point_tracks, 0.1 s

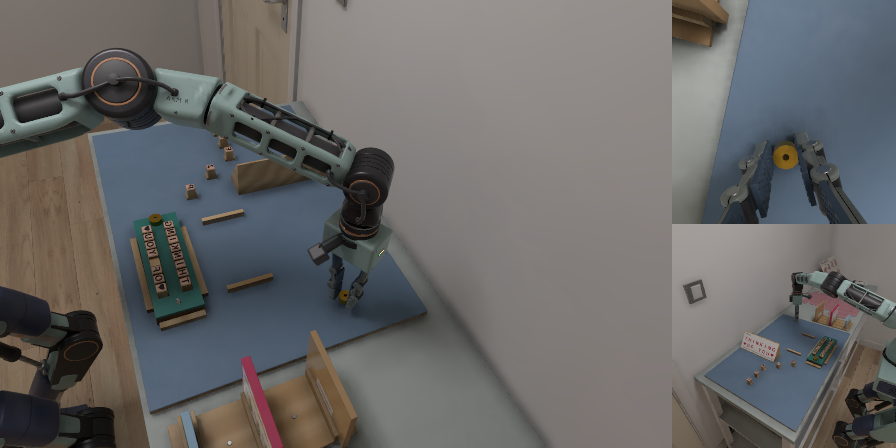R 15 128 891, -11 69 71, -82 -47 33, 23. Base. Camera 781, 11 -69 -72
0: (352.4, 250.0, 0.805)
1: (353.1, 298.6, 0.884)
2: (333.7, 286.4, 0.898)
base: (0.000, 0.000, 0.000)

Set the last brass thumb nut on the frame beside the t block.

0: (333.3, 243.2, 0.787)
1: (334.7, 291.1, 0.869)
2: (317.3, 283.4, 0.876)
